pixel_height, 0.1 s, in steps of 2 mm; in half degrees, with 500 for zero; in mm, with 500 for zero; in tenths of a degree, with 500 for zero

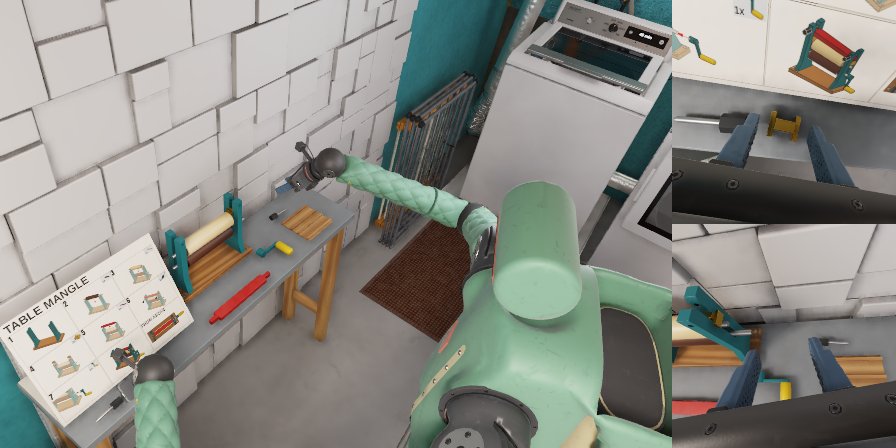R -41 1064 1337, -63 71 30, 43 0 90, 53. L -373 1275 733, -42 84 35, 64 0 77, 54. Base. Camera 2090, 8 67 74, 99 -11 0

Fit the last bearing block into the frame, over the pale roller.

R284184513 L133383404500500500500 B500500500
